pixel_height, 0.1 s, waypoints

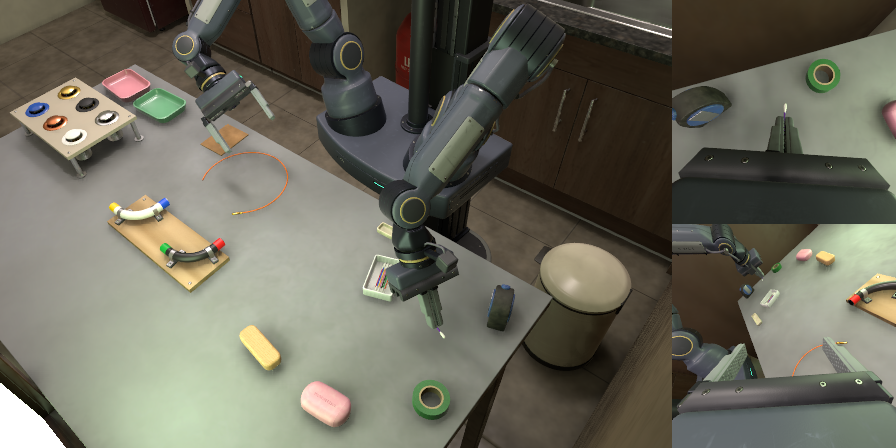R -244 736 937, 54 50 -68, -84 43 -35, 110. L 113 837 510, 22 88 -43, -89 0 -45, 1. Camera 901, -5 75 66, 100 7 0

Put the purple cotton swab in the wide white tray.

R247130165500500500500 L418302061500526501499
